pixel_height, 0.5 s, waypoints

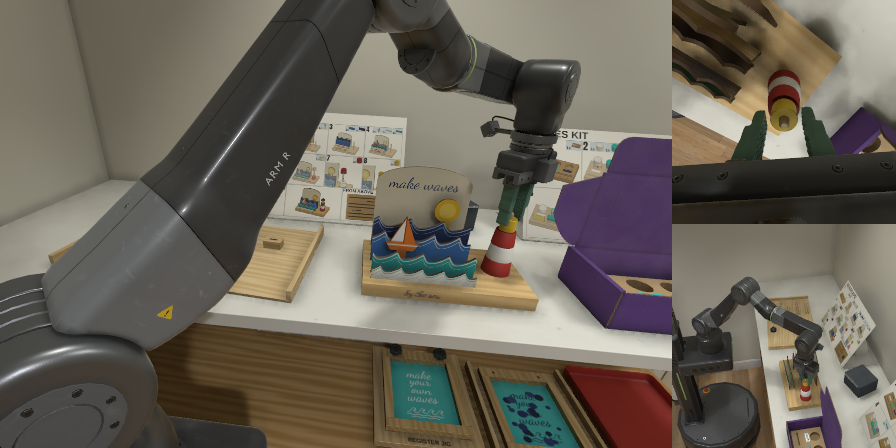R 336 231 581, 0 100 0, 83 0 56, 36. Base. Camera 377, 2 41 91, 100 -5 0

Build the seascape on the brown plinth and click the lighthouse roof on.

R490178217500500500524 B500500500
